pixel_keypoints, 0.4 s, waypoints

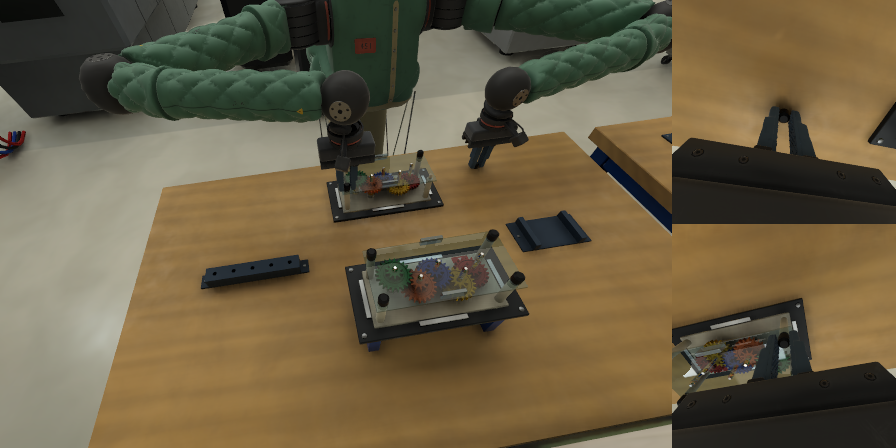R 25 -91 689, 5 61 79, -99 15 -5, 16. L 386 -168 825, 5 61 79, -99 15 -5, 15. Camera 587, -5 -61 -79

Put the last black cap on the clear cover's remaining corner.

R509378506514441505506443506 L654351501636408501642407500
